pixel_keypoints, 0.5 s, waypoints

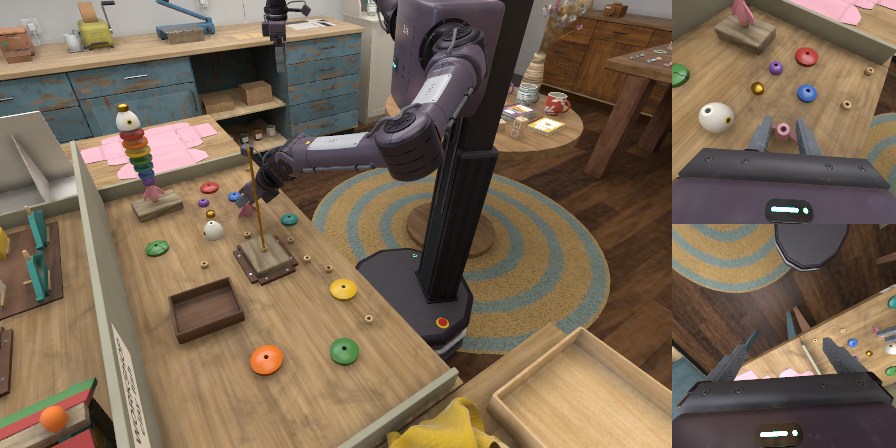R -174 -504 1162, -1 79 62, 12 61 -78, 110. L -248 -67 1018, -62 35 71, 49 -54 69, 34. Camera 626, 0 -79 -61

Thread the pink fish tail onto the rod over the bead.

R440194500 L430435501414459493406467508
